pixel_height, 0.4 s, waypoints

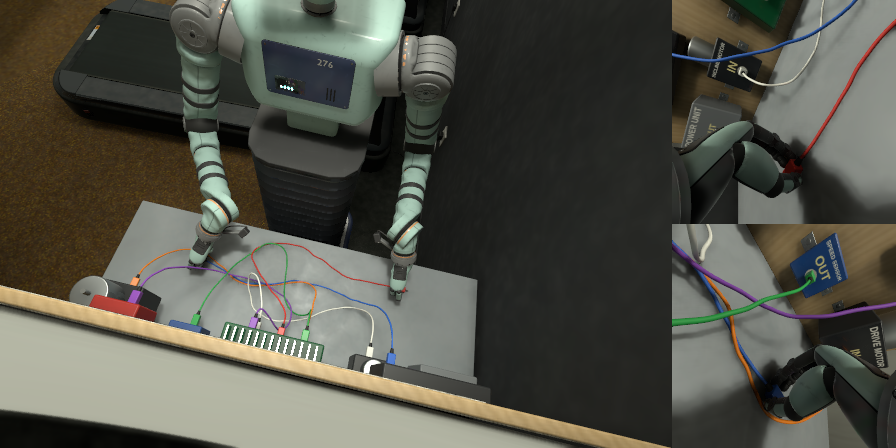R -298 944 304, -28 95 13, -44 -1 -90, 16, tips 13 22 105, 21 49 106, 5 53 105. L 263 944 232, 30 95 -7, 22 0 98, 15, tips 12 -24 104, 20 -51 106, 5 -52 105. Base. Camera 960, 8 91 41, 100 -9 0

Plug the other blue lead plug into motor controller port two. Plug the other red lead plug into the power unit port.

R200258015501500500484t502521493i497489495m500491496 L397287016500500500485t502483495i499509496m500508496 B500500500
